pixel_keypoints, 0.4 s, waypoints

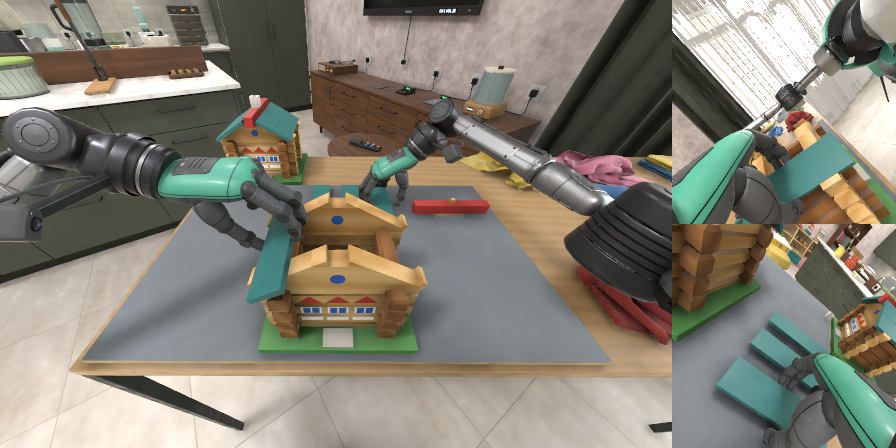R 119 -57 569, 0 73 68, -100 0 0, 56, tips 15 11 124, 24 82 125, 7 82 125, -10 40 66, -22 39 59. L -78 16 296, 50 63 60, -87 36 34, 43, tips 15 -17 124, 24 -75 125, 7 -75 125, -10 -43 56, -22 -41 51. Base. Head 0 29. Camera 377, 0 -73 -68

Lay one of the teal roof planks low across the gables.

R553401502557466502534466502t500508500i500491500m499491500r500500500l500500500 L363410502421529505461503498t500503500i500497501m500498500r500500500l501501501 B500500500 E499500
